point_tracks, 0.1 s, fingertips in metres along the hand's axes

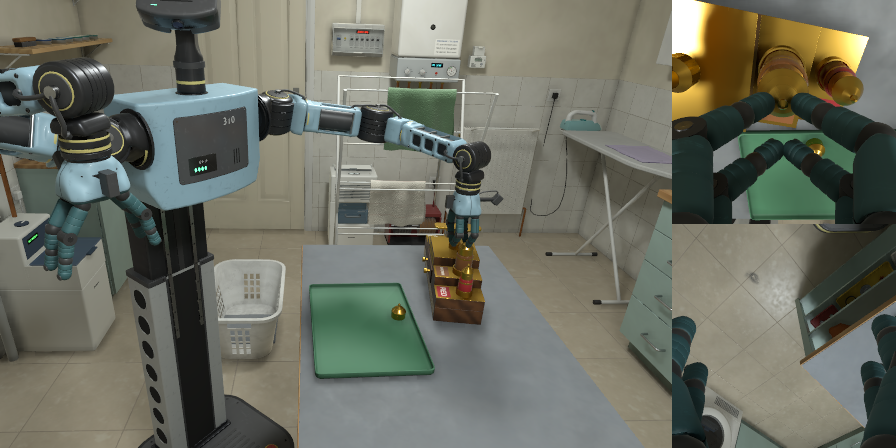R -326 34 665, -3 91 41, 60 -31 73, 112, tips 19 -66 131, 19 66 131, -19 66 131, -19 -66 131. L 316 43 1198, -2 91 41, 7 41 -91, 10, tips 18 12 130, 19 -14 130, -19 -7 129, -19 7 129. Base. Camera 707, 4 -91 -41
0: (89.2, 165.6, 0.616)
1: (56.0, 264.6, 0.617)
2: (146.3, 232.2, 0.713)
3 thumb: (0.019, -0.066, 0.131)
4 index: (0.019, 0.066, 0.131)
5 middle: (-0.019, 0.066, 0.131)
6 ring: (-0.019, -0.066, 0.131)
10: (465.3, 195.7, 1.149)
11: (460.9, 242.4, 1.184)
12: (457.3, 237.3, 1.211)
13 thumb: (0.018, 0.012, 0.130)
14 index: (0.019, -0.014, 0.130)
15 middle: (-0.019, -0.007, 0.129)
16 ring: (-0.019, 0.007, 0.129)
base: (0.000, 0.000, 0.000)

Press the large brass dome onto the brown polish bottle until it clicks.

0: (90.8, 165.7, 0.616)
1: (57.5, 264.7, 0.617)
2: (147.7, 232.3, 0.713)
10: (464.8, 192.2, 1.142)
11: (459.7, 239.5, 1.177)
12: (455.8, 234.0, 1.206)
13 thumb: (0.018, 0.014, 0.130)
14 index: (0.019, -0.015, 0.129)
15 middle: (-0.019, -0.008, 0.128)
16 ring: (-0.019, 0.008, 0.129)
